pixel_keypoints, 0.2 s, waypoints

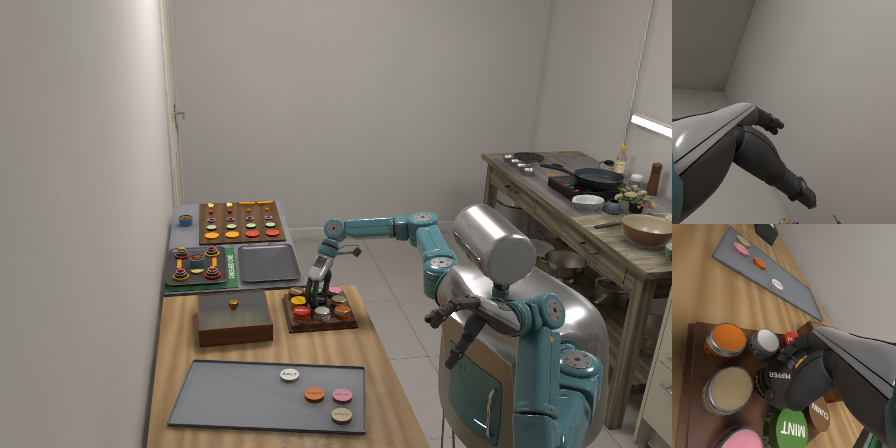R -54 236 2057, -4 92 38, -56 30 -77, 42, tips 15 18 124, 25 75 125, 6 75 125. L 179 196 1087, -77 58 -26, 35 73 59, 96, tips 15 12 123, 21 -106 124, 4 -106 125. Base. Camera 1059, 3 -92 -38

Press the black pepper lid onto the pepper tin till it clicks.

R483565503487611500478620506t505545483i497475494m500478493 L655608500 B500500500
